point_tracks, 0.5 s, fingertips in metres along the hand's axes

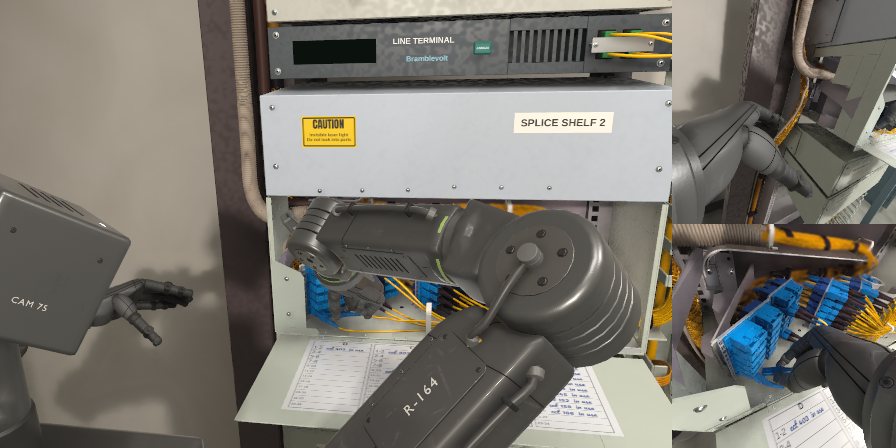R 7 126 822, -31 75 59, 82 -11 56, 0, tips 11 32 104, 15 49 106, 5 38 53, -9 36 47, -18 35 43. L -248 138 861, 90 44 3, -25 56 -79, 81, tips 13 10 103, 18 -89 104, 3 -89 105, -11 -90 102, -24 -88 86. Camera 397, -3 -95 -30
0: (368.2, 250.9, 0.751)
1: (334.1, 312.3, 0.816)
2: (345.5, 309.6, 0.827)
3 thumb: (0.011, 0.032, 0.104)
4 index: (0.015, 0.049, 0.106)
5 middle: (0.005, 0.038, 0.053)
6 ring: (-0.009, 0.036, 0.047)
7 little: (-0.018, 0.035, 0.043)
10: (98.0, 279.9, 0.857)
11: (153.9, 338.8, 0.821)
12: (185.6, 292.8, 0.901)
13 thumb: (0.013, 0.010, 0.103)
14 index: (0.018, -0.089, 0.104)
15 middle: (0.003, -0.089, 0.105)
16 ring: (-0.011, -0.090, 0.102)
17 little: (-0.024, -0.088, 0.086)

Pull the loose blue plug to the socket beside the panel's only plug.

0: (367.5, 248.7, 0.759)
1: (333.7, 309.7, 0.824)
2: (345.1, 307.0, 0.836)
3 thumb: (0.014, 0.043, 0.100)
4 index: (0.016, 0.037, 0.101)
6 ring: (-0.009, 0.036, 0.046)
10: (97.8, 279.9, 0.857)
11: (153.8, 338.8, 0.821)
12: (185.5, 292.8, 0.901)
